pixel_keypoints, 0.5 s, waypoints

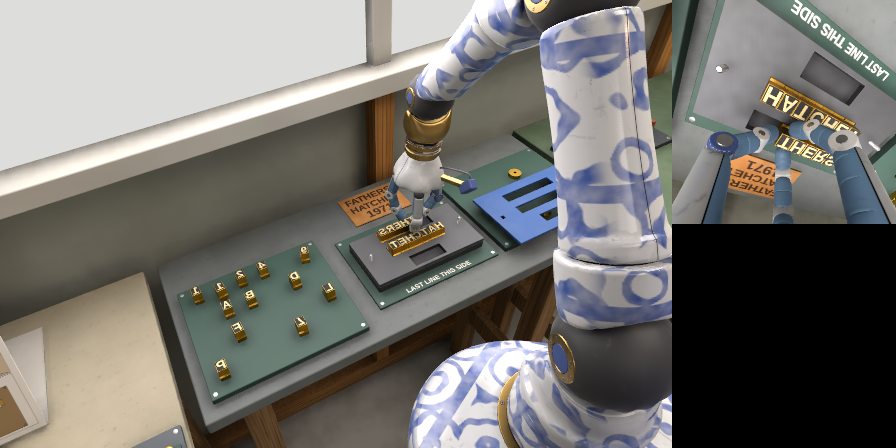R 142 -9 907, -1 75 66, -90 28 -34, 18, tips 0 -15 146, 16 5 146, -16 8 146. Base. Camera 665, -6 -72 -69

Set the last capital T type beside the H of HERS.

R582407492584482494565492492t500497500i504503501m499501500 B500500500
